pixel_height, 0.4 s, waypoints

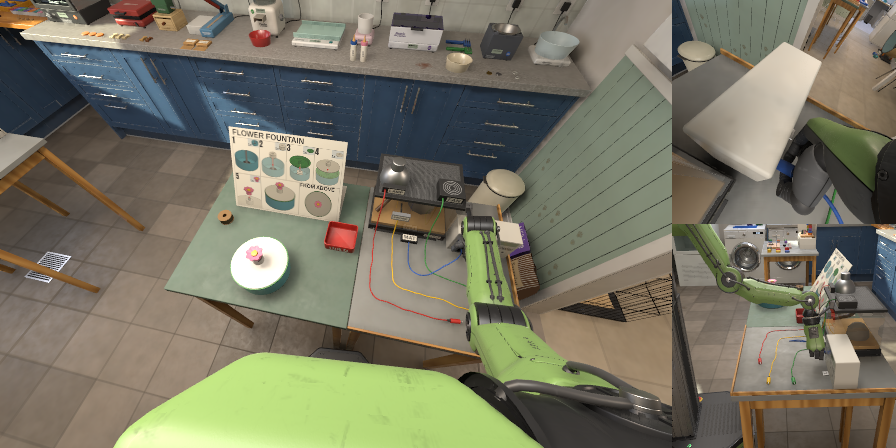R 419 769 374, -30 93 21, 92 34 -19, 0, tips 16 40 106, 20 49 107, 7 45 62, -10 43 56. Base. Camera 798, 0 84 54, 100 0 0

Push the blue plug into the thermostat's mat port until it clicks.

R456251030500500500501t503511494i502492494m500500501r500499501 B500500500
